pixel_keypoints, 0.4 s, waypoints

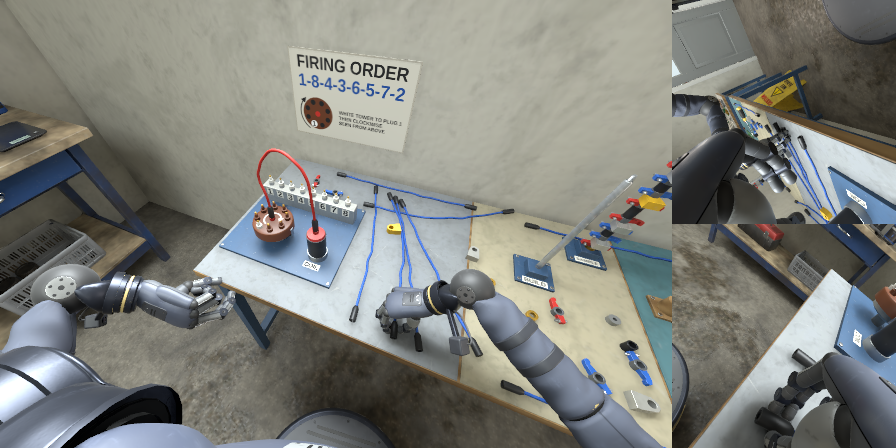R 140 248 616, -3 72 69, -96 -21 18, 15, tips 15 31 125, 24 60 126, 6 62 126, -10 41 66, -21 39 60. L -233 135 524, 54 -23 81, -67 -70 25, 26, tips 15 -26 124, 24 -67 125, 6 -67 125, -10 -40 66, -21 -39 60. Base. Camera 638, 0 -67 -74

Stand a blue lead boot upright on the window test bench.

R567615502561655503553652499t500510497i499491498m500494498r500500500l500501499 L321645500378582501393612498t500501500i500500500m500500500r500500500l500500500 B500500500
